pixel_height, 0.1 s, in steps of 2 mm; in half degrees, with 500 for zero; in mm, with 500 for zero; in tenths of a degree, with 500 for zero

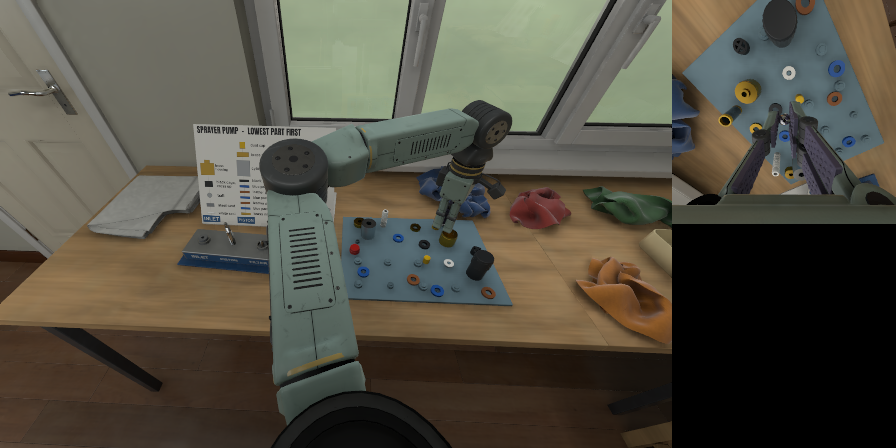R 273 450 479, 1 100 1, -61 1 -79, 13. Base. Camera 1320, 0 69 72, 100 0 0

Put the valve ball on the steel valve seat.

R421220435499496501493 B500500500
